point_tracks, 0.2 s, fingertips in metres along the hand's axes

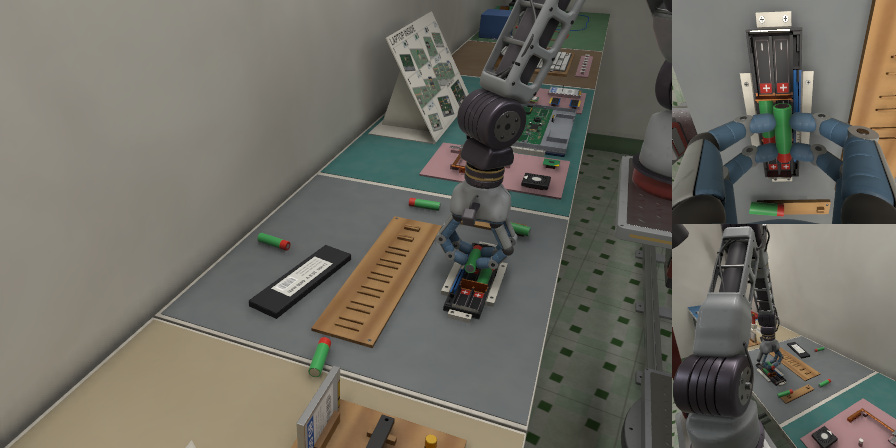R 233 63 1003, 1 87 48, -91 -19 36, 12, tips 18 -15 130, 18 14 130, -18 14 130, -18 -15 130. Base. Camera 583, 0 -87 -49
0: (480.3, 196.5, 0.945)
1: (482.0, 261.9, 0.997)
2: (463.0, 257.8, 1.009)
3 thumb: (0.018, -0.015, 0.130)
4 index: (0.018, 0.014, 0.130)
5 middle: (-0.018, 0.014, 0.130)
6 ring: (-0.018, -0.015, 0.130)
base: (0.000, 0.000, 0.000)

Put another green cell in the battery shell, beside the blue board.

0: (479.9, 199.8, 0.948)
1: (477.9, 264.1, 1.003)
2: (466.2, 261.5, 1.010)
3 thumb: (0.018, -0.009, 0.127)
4 index: (0.018, 0.002, 0.123)
5 middle: (-0.018, 0.003, 0.124)
6 ring: (-0.018, -0.002, 0.123)
